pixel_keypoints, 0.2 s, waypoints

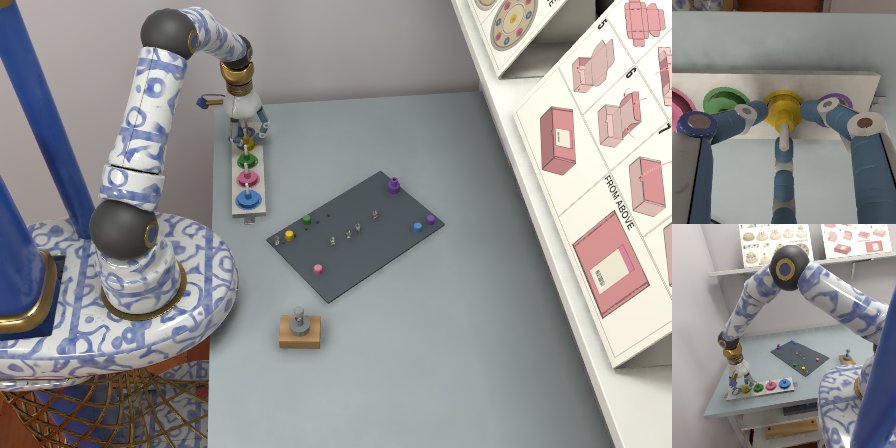R -220 -211 1733, 0 65 76, 40 -69 60, 33, tips 0 -24 147, 21 12 147, -21 12 147. Base. Camera 1220, 0 -65 -76

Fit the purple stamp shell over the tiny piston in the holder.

R405310497404379496415357499t500499500i501500500m499500500 B500500500
